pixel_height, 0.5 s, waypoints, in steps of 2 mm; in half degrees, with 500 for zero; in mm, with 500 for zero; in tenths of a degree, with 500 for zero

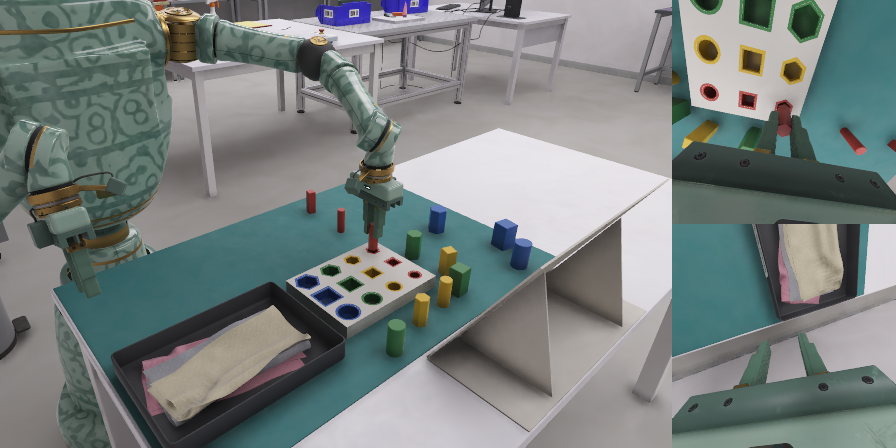R -371 460 620, 23 94 -25, 62 -34 -71, 39. L 85 535 925, 0 100 0, -66 0 75, 17. Base. Camera 1367, 1 49 87, 100 -1 0

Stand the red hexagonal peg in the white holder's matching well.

R086286453501500501500 L372232412500500500483 B500500500
